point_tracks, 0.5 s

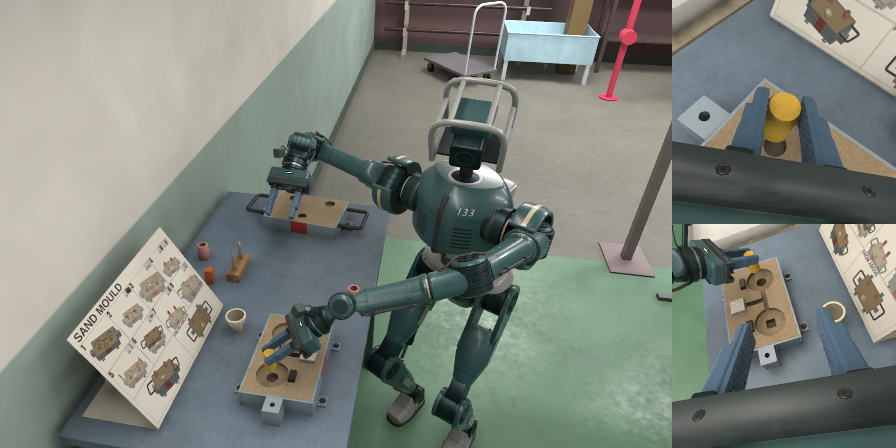R -147 -31 1388, -24 91 -34, -96 -16 24, 54. L -156 305 1228, -82 56 9, -28 -54 80, 26. Base. Camera 1067, 1 -83 -56
0: (291.4, 171.5, 1.428)
1: (292.5, 213.6, 1.379)
2: (266.5, 209.2, 1.397)
10: (310.2, 325.3, 1.217)
11: (266.5, 346.1, 1.246)
12: (270.1, 360.7, 1.209)
base: (0.000, 0.000, 0.000)

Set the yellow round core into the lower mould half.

0: (291.3, 171.5, 1.428)
1: (292.5, 213.6, 1.379)
2: (266.4, 209.3, 1.397)
10: (310.8, 330.5, 1.227)
11: (267.9, 352.9, 1.252)
12: (270.7, 364.2, 1.223)
